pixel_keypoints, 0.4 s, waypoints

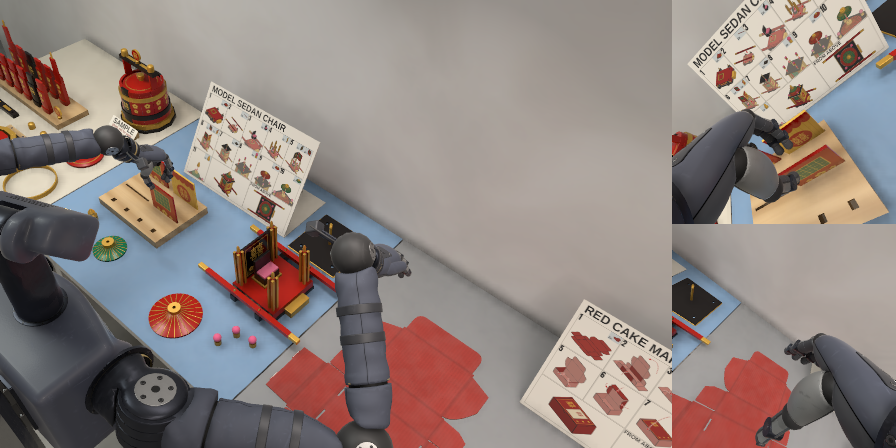R 73 119 1239, -6 68 73, 64 -54 55, 96, tips 15 -12 123, 21 106 124, 4 106 125, -13 107 122, -28 104 102. L -487 -118 1713, -5 68 73, -65 53 -55, 29, tips 15 -25 124, 24 -69 125, 7 -69 125, -10 -40 66, -21 -39 59. Camera 1353, 6 -68 -73

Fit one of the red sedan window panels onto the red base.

R542529500517614500553563500 L318395511319449512330439508t500495500i500507500m500507500r500500500l499500500
